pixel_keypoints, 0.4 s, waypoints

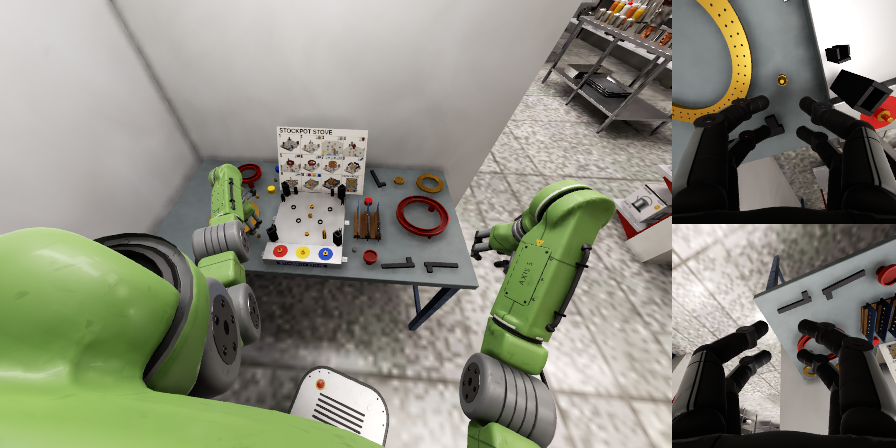R 395 77 594, 12 39 91, -90 -34 26, 30, tips 18 -23 146, 18 23 147, -18 23 147, -18 -23 146. L -345 12 924, 0 61 79, 89 35 -27, 30, tips 18 23 146, 18 -23 147, -18 -23 147, -18 22 147. Base. Head 21 52. Camera 838, 0 -61 -79

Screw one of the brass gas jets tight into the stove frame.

R680520501665549499640537502t500500501i500500500m500500500r500500500 L406478527422509527409505522t500500499i500500500m500499500r500501500
